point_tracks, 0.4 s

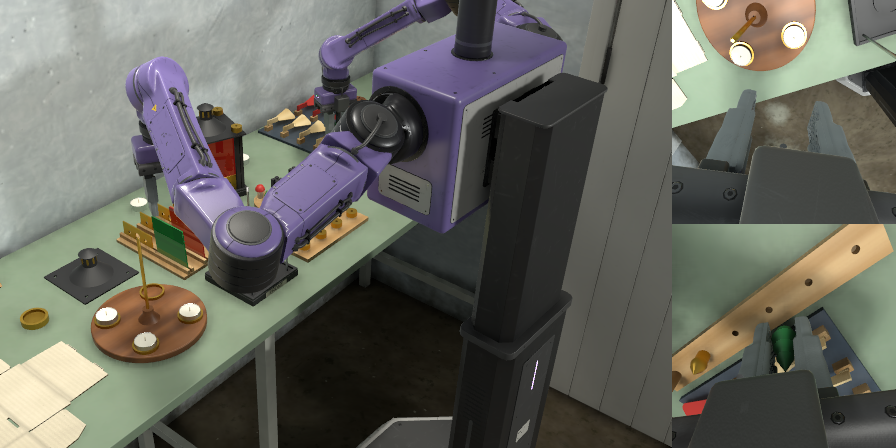R -3 -228 2015, -2 83 55, -90 23 -37, 20. L -275 -35 1339, -2 84 55, 93 -19 32, 46. Base. Camera 986, 2 -83 -55
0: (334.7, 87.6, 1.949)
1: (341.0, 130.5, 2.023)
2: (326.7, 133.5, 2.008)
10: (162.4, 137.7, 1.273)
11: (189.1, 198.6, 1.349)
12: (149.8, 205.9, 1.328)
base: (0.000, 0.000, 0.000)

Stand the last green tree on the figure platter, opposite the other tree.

0: (300.5, 101.6, 1.873)
1: (306.8, 147.2, 1.940)
2: (294.4, 147.3, 1.939)
10: (161.9, 138.0, 1.273)
11: (188.7, 198.9, 1.349)
12: (149.4, 206.2, 1.328)
